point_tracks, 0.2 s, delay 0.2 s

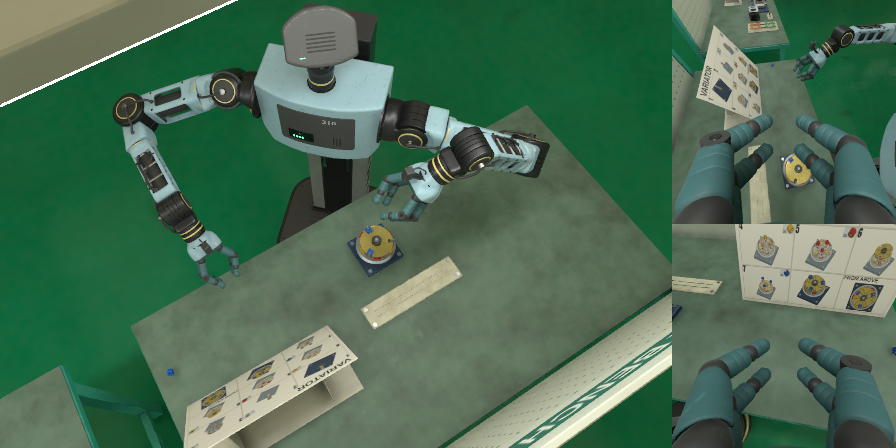R -282 135 1388, 51 78 35, -76 60 -25, 29, tips 19 -22 131, 19 23 131, -19 23 131, -19 -23 131. L 110 -35 1154, -70 50 51, -34 -86 38, 23, tips 18 20 131, 19 -20 131, -19 -20 131, -19 20 131. Base. Camera 1463, -2 -39 -92
0: (198.3, 239.2, 1.345)
1: (233.6, 269.2, 1.394)
2: (218.4, 281.0, 1.382)
3: (0.019, -0.022, 0.131)
4: (0.019, 0.023, 0.131)
5: (-0.019, 0.023, 0.131)
6: (-0.019, -0.023, 0.131)
10: (430.1, 176.5, 1.093)
11: (382.3, 198.3, 1.163)
12: (389.9, 215.4, 1.146)
13: (0.018, 0.020, 0.131)
14: (0.019, -0.020, 0.131)
15: (-0.019, -0.020, 0.131)
16: (-0.019, 0.020, 0.131)
base: (0.000, 0.000, 0.000)

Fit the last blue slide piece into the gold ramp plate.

0: (198.4, 239.2, 1.345)
1: (233.7, 269.2, 1.394)
2: (218.5, 281.0, 1.382)
10: (430.5, 176.0, 1.091)
11: (382.6, 198.6, 1.159)
12: (390.4, 215.4, 1.143)
14: (0.019, -0.019, 0.131)
16: (-0.019, 0.019, 0.130)
base: (0.000, 0.000, 0.001)
